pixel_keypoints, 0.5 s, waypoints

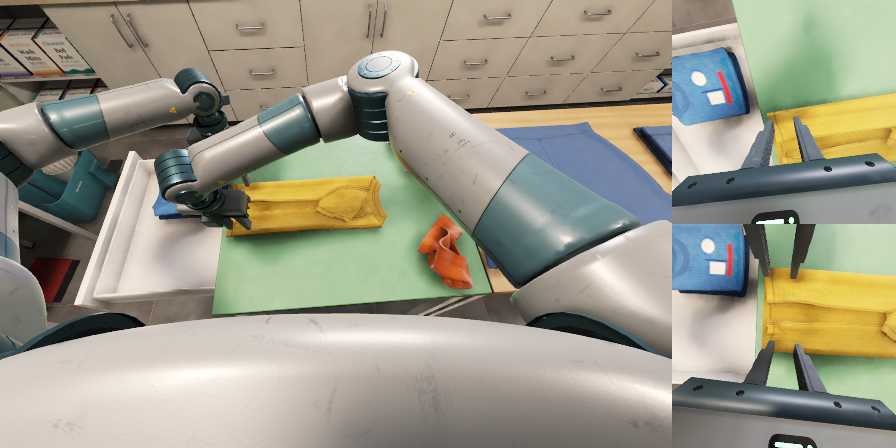R -250 1 667, -1 29 96, 100 1 1, 36. L -276 -121 735, 0 55 84, 100 -5 4, 36. Base. Head 0 63. Camera 1468, 0 -45 -89

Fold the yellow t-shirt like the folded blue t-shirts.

R379477534389502528409500529 L389391517413439514393441514 B500500500
